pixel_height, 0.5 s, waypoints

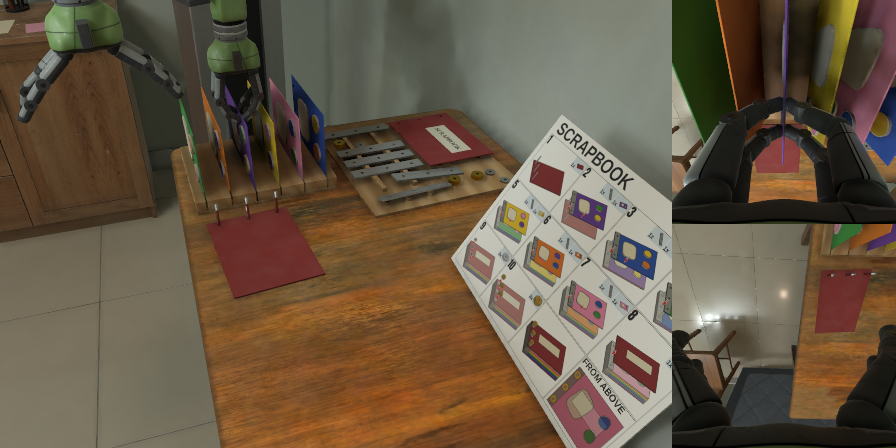R -332 352 762, 0 100 0, 93 0 37, 126, tips 18 -101 127, 18 102 129, -18 102 129, -18 -103 129. L -190 489 1033, -1 100 0, 94 0 33, 0, tips 18 6 145, 18 -6 146, -18 -6 145, -18 6 145. Base. Camera 654, 0 59 81, 100 0 0

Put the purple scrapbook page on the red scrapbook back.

R121100304502500494500t500499500i500500500m500501500r500500500 L236095204t500475484i500536474m500536474r500463473 B500500500
